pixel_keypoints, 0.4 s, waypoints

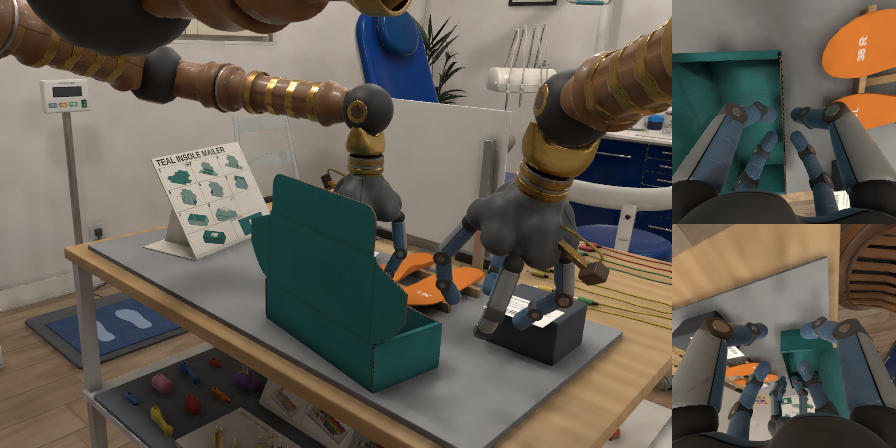R 199 105 800, -18 81 56, -93 -33 17, 70, tips 0 -45 179, 45 0 179, 0 44 179, -44 0 179. L 43 88 1055, -3 96 29, 18 -28 94, 36, tips 0 27 179, 28 0 179, 0 -28 179, -28 0 179. Base. Camera 1308, 3 -96 -29

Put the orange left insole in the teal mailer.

R682509501685636500615600501t500500500i500500500m500500500r500500500 L528455494527547496522566491i500500500m500499500r500500500 B500500500
